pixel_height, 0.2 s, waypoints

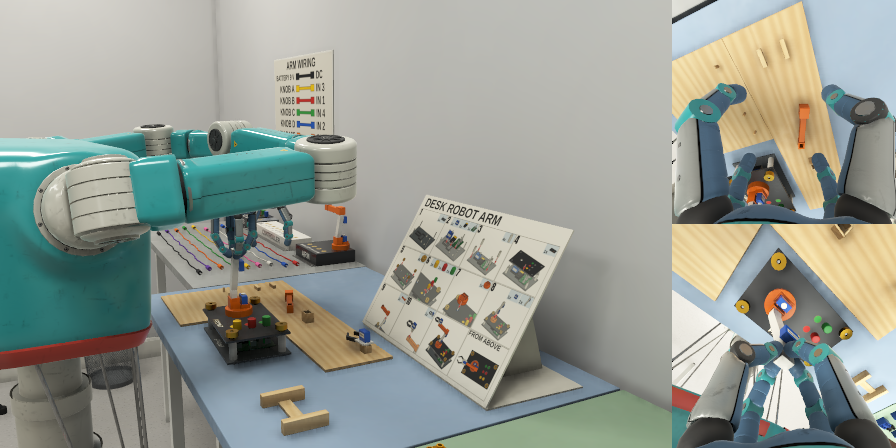R -195 277 1179, -1 100 2, 37 2 -93, 9, tips 0 -10 123, 9 0 123, 0 12 123, -10 0 123. L -155 309 1450, 0 100 1, 64 -1 77, 94, tips 0 54 123, 53 0 124, 0 -53 123, -53 0 123. Base. Camera 450, 0 19 98, 100 1 0

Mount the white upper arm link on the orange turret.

R234253167500500500491t500525482i470501476m500466473r531501476 L270237141500500500501t500500500i500500500m500500500r500500500 B500500500
